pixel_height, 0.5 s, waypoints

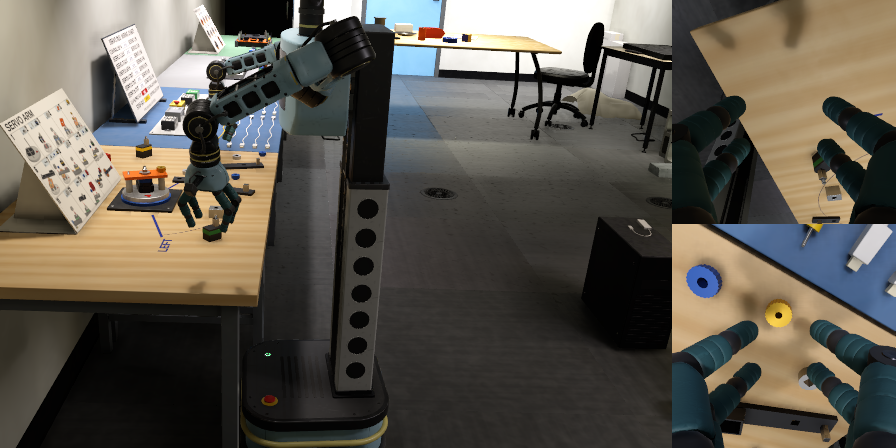R -361 617 2272, 4 100 -7, 86 0 52, 36, tips 19 -26 131, 19 26 131, -19 26 131, -19 -26 131. L -230 538 1334, 4 98 17, -97 0 23, 54, tips 19 35 131, 19 -35 131, -19 -35 131, -19 35 131. Base. Camera 674, 2 37 93, 100 -6 0

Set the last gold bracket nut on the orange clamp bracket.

R217144034500500500499t500500500i500500500m500500500r500500500 L210218136500500500501t500499500i500500500m500500500r500500500 B500500500
